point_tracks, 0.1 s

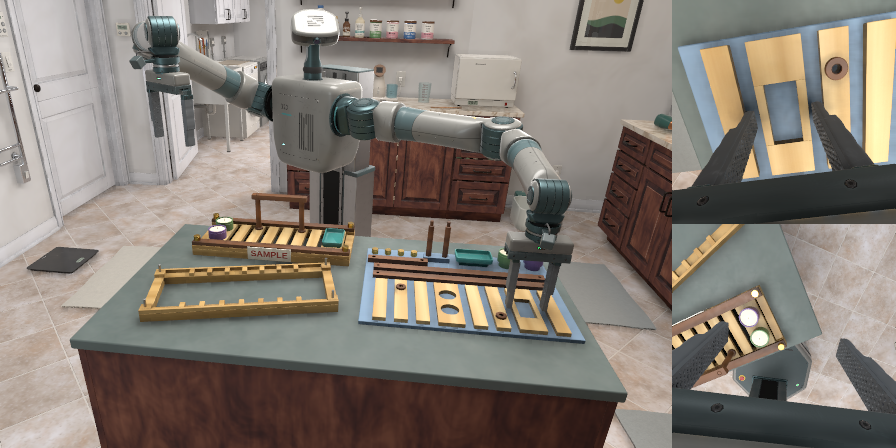R -428 -230 1285, -2 91 41, -78 -27 57, 128. L 433 179 1106, -2 91 41, -99 -7 10, 65. Base. Camera 636, 2 -91 -40
0: (167.8, 89.3, 1.236)
1: (190.2, 140.7, 1.243)
2: (157.2, 131.2, 1.327)
10: (535.3, 255.0, 1.057)
11: (506.2, 300.2, 1.110)
12: (544.8, 303.4, 1.102)
base: (0.000, 0.000, 0.000)

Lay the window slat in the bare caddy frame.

0: (167.9, 89.3, 1.237)
1: (190.2, 140.7, 1.243)
2: (157.3, 131.2, 1.327)
10: (534.4, 258.6, 1.062)
11: (505.4, 303.5, 1.115)
12: (543.8, 306.7, 1.106)
